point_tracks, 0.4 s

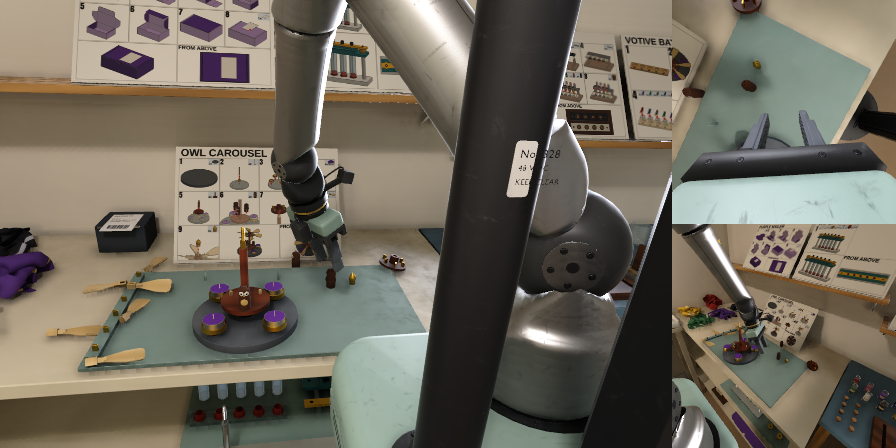R -14 69 829, 25 79 56, 64 30 -70, 42. Camera 1295, 4 -93 -36
0: (310.8, 209.0, 0.762)
1: (318.2, 252.9, 0.851)
2: (338.4, 264.4, 0.807)

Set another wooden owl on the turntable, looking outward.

0: (313.2, 204.4, 0.866)
1: (330.4, 246.9, 0.943)
2: (335.1, 259.4, 0.886)
